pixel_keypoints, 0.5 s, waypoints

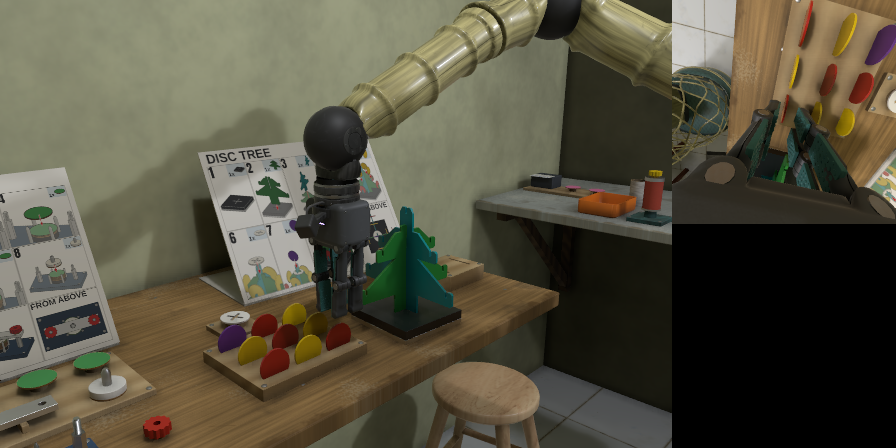R 5 108 845, 2 97 25, -63 -18 76, 22. Camera 411, -2 -97 -25

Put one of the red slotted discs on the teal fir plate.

R499537511510660513493648507
